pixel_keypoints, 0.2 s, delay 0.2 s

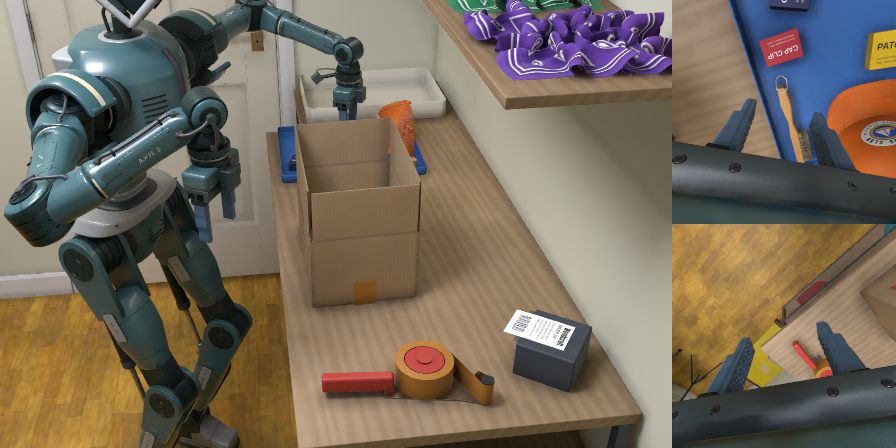R -202 -2 1340, 2 85 53, 37 -49 78, 70. L 32 -265 2114, 0 85 53, 35 -50 79, 60. Base. Camera 1828, -1 -85 -53

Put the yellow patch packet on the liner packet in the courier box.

R374404500 L503280555506331554502348554 B500500500
